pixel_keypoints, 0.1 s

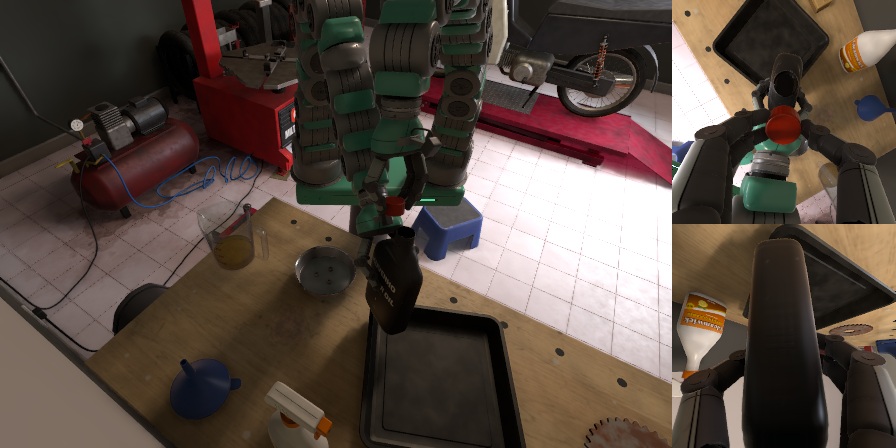R 109 106 691, 21 97 -9, 93 -17 32, 49, tips 0 -34 145, 12 33 146, -12 33 146. L 101 -39 621, 1 87 49, -87 25 -42, 30, tips 0 24 145, 12 -22 146, -12 -22 146. Camera 740, 2 -69 -72

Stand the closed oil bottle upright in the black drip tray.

R541489499542584502567574496t500531489i500475493m500475493 L561365498549469504564463494t500471488i500525489m500526489
